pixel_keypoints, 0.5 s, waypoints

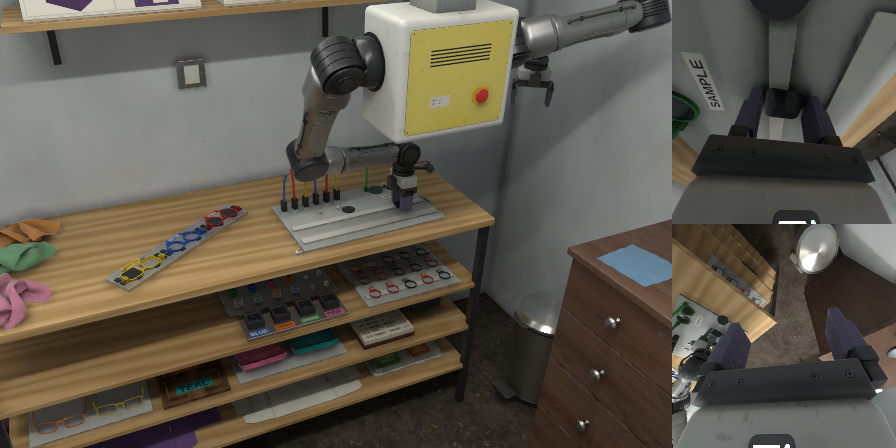R 605 -386 1936, -1 86 51, 98 10 -15, 94. L 206 -69 1946, 0 86 51, 34 48 -81, 50. Base. Camera 959, 0 -86 -51

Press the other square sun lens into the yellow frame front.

R698258500 L566414500568471503560459497 B500500500
